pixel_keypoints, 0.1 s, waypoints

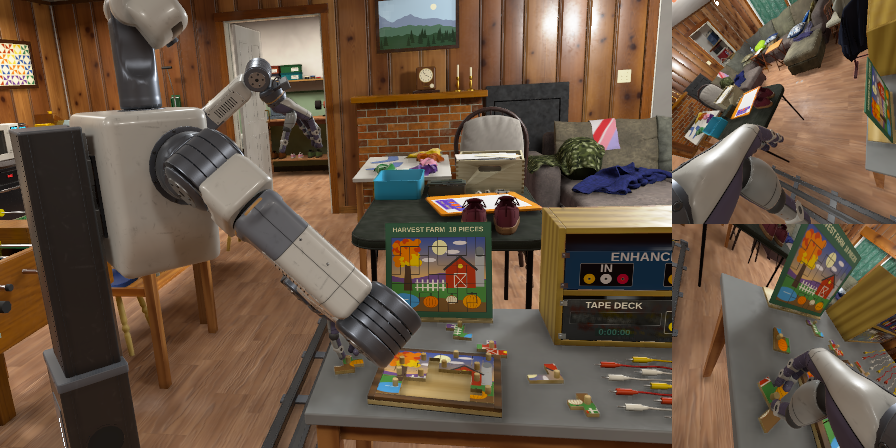R 26 280 1218, 6 97 25, 79 -20 58, 17, tips 15 31 125, 24 63 126, 7 63 125, -10 40 66, -21 39 60. L -97 -214 1522, 6 97 25, -82 19 -55, 96, tips 15 12 123, 21 -106 124, 4 -106 125, -13 -107 122, -28 -104 102. Base. Camera 611, -6 -97 -25

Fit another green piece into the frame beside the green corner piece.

R508620503506697506515691500t500506500i500494500m500495500r500500499l500500500 L461316500 B500500500
